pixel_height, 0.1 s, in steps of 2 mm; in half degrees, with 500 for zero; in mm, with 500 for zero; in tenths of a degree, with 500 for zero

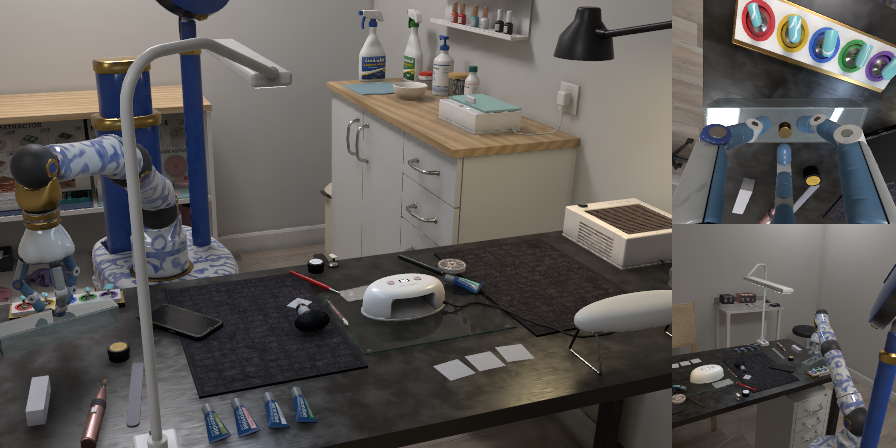R -494 605 1207, 1 100 0, 99 -1 11, 34, tips 0 -25 146, 21 12 146, -22 13 147. Base. Camera 1418, 0 35 94, 100 0 0

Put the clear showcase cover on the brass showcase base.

R054306403500500500500t500500500i500500500m500500500 B500500500
